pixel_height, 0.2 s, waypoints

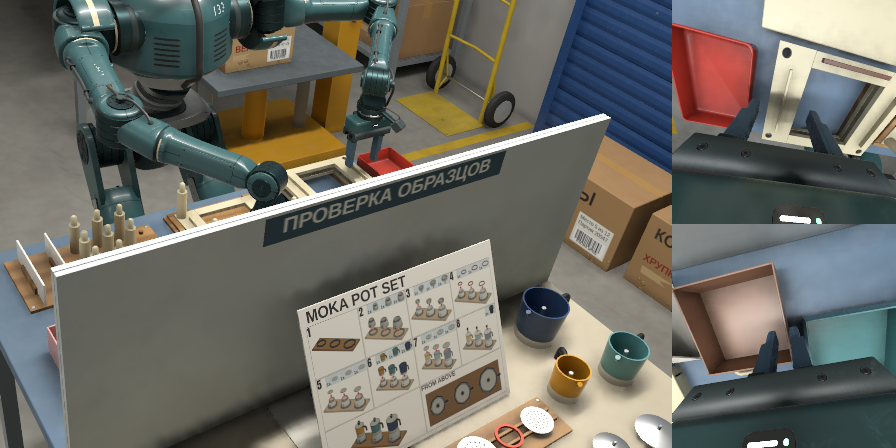R 19 970 1141, 15 97 -19, -79 0 -62, 18. L 205 985 1665, 0 100 0, -81 0 -59, 66. Base. Camera 1067, 8 58 81, 99 -14 0

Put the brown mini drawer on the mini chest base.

R274286095498500500500 L361158082 B500500500
